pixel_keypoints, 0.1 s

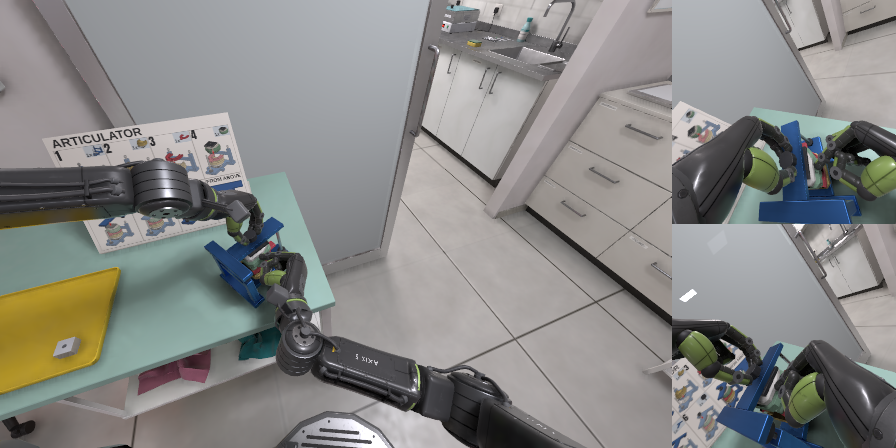R -157 73 571, -80 -28 54, 58 -59 56, 0, tips 21 44 81, 18 42 122, 6 44 74, -10 40 66, -22 39 60. L -187 22 557, 0 70 72, -34 68 -66, 20, tips 15 -29 124, 24 -64 125, 6 -65 125, -10 -41 57, -22 -41 52. Base. Camera 567, 0 -69 -72

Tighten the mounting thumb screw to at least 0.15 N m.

R468579502425553502432544502t500500500i500501500m500500500r500500501l500500501 L397450502409520513417509491t502480494i499510497m500509497r500499499l500499499 B500500500
